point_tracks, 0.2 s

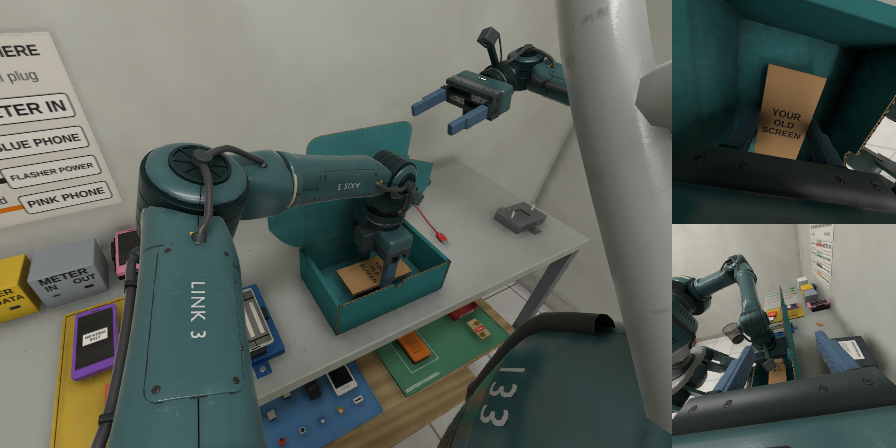R 175 -188 590, -85 50 -19, -48 -56 68, 84. L 74 87 638, -5 78 63, 47 57 -67, 63. Base. Camera 499, 4 -78 -62
0: (486.1, 87.8, 0.613)
1: (456.0, 127.0, 0.554)
2: (415.5, 106.7, 0.625)
10: (382.0, 219.4, 0.562)
11: (386.0, 283.8, 0.610)
12: (362.1, 255.0, 0.666)
base: (0.000, 0.000, 0.000)

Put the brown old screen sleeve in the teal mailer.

0: (486.2, 87.8, 0.613)
1: (456.1, 127.0, 0.554)
2: (415.5, 106.7, 0.625)
10: (380.3, 229.6, 0.576)
11: (382.9, 289.9, 0.627)
12: (362.5, 264.4, 0.676)
